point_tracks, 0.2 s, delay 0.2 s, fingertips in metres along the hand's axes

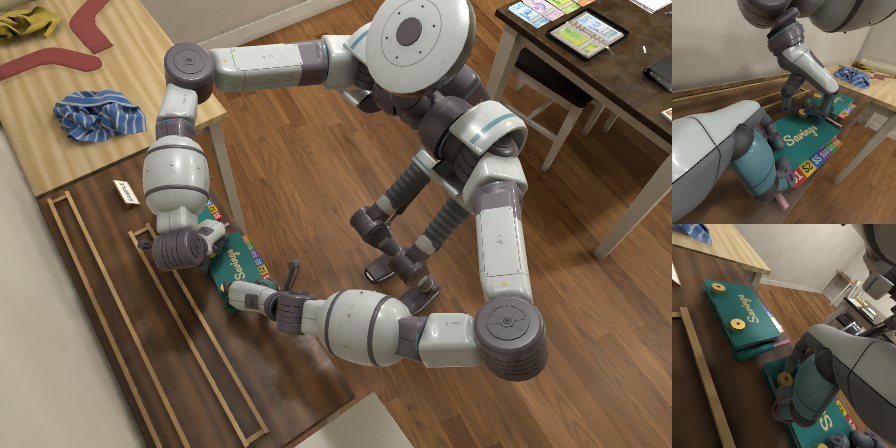R -323 83 1370, -3 56 83, 35 -77 53, 12, tips 24 33 133, 26 77 135, 9 54 92. L -212 151 1329, -5 -10 99, 100 -5 5, 6, tips 26 -40 132, 26 -78 134, 9 -54 91. Camera 1218, 1 -55 -83
0: (203.6, 229.8, 1.270)
1: (209.0, 259.7, 1.361)
2: (214.9, 249.8, 1.378)
3 thumb: (0.024, 0.033, 0.133)
4 index: (0.026, 0.077, 0.135)
5 middle: (0.009, 0.054, 0.092)
10: (246.1, 293.5, 1.210)
11: (256.7, 282.1, 1.330)
12: (246.5, 282.6, 1.329)
13 thumb: (0.026, -0.040, 0.132)
14 index: (0.026, -0.078, 0.134)
15 middle: (0.009, -0.054, 0.091)

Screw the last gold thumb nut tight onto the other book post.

0: (203.3, 230.7, 1.270)
1: (208.8, 258.6, 1.364)
2: (214.7, 252.2, 1.375)
3 thumb: (0.025, 0.040, 0.130)
4 index: (0.027, 0.068, 0.132)
5 middle: (0.009, 0.054, 0.090)
10: (246.6, 294.6, 1.214)
11: (257.5, 283.0, 1.334)
12: (246.7, 283.6, 1.333)
13 thumb: (0.024, -0.038, 0.133)
14 index: (0.027, -0.078, 0.135)
